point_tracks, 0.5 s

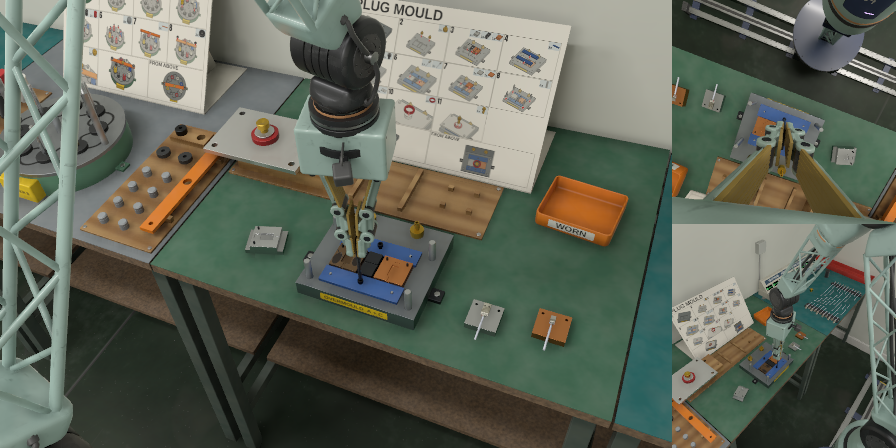R 33 25 1033, 9 69 72, -97 -10 22, 3. Base. Camera 1672, -9 -69 -72
0: (350.6, 181.5, 0.947)
1: (363.7, 239.9, 1.030)
2: (348.8, 238.3, 1.035)
base: (0.000, 0.000, 0.000)

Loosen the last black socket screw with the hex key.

0: (352.8, 182.2, 0.945)
1: (361.7, 243.8, 1.024)
2: (355.1, 235.7, 1.037)
